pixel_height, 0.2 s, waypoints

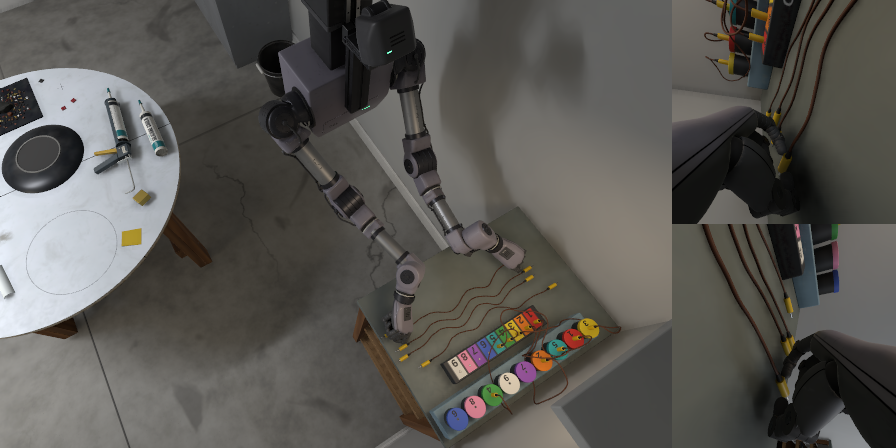R 160 1360 183, -57 76 -31, 40 -8 -91, 13, tips 16 27 108, 23 66 108, 5 43 74, -11 40 66, -27 37 59. L 604 1361 441, 55 77 34, -60 8 79, 11, tips 16 -28 108, 23 -65 108, 5 -44 74, -11 -40 66, -27 -37 59. Base. Camera 1367, -1 92 38, 100 1 0

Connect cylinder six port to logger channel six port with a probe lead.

R387332007498500503487t502514494i499486493m500500497r500500497l500500498 L512256007502500497489t501487494i499514493m500500497r500500497l500500497 B500500500
